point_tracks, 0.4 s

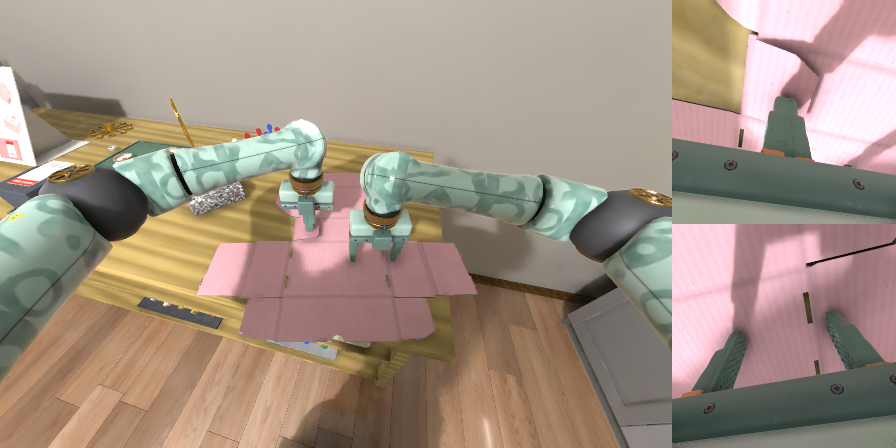R 83 71 505, 0 69 72, 100 -1 1, 80. L -64 4 551, -4 69 72, 100 3 3, 0. Base. Head 0 46. Camera 427, 0 -70 -72
0: (379.8, 216.6, 0.418)
1: (349.8, 254.6, 0.505)
2: (394.2, 254.3, 0.505)
10: (306.2, 184.9, 0.464)
11: (312.9, 224.7, 0.551)
12: (304.8, 224.5, 0.551)
base: (0.000, 0.000, 0.000)
head: (0.000, 0.803)

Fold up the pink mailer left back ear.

0: (378.8, 221.2, 0.427)
1: (349.5, 258.1, 0.513)
2: (393.0, 257.7, 0.514)
10: (297.1, 171.4, 0.441)
11: (307.3, 215.1, 0.528)
12: (298.3, 215.0, 0.528)
head: (-0.002, 0.804)
